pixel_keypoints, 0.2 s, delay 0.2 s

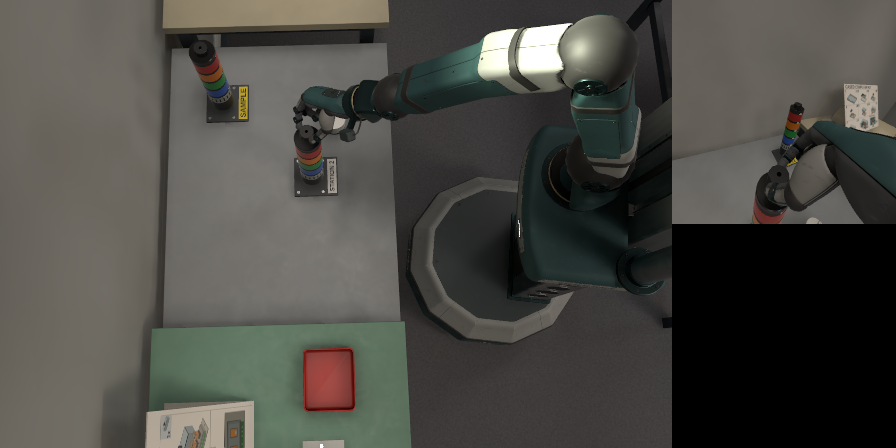R -59 -186 1240, -35 51 78, -68 -72 16, 14, tips 15 26 124, 16 65 125, 6 45 62. Base. Camera 1478, 0 -22 -98

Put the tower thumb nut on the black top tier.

R490303513473368513467358511t501512497i501489497m500500501
